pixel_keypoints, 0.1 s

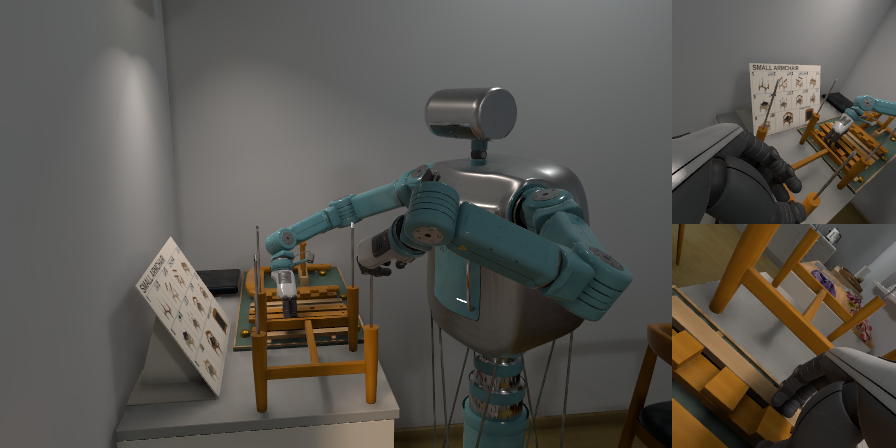R -125 263 1490, 2 98 22, 12 22 -97, 35, tips 15 21 124, 24 71 126, 6 71 125. L 97 70 946, 34 39 86, 94 -21 -28, 8, tips 15 -35 124, 24 -58 125, 6 -59 125. Base. Camera 1387, -1 -98 -22

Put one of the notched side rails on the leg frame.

R452581501453639497454647506t500512498i499493499m500494499 L535522500562557501548561499t500500500i500500500m500500500 B500500500
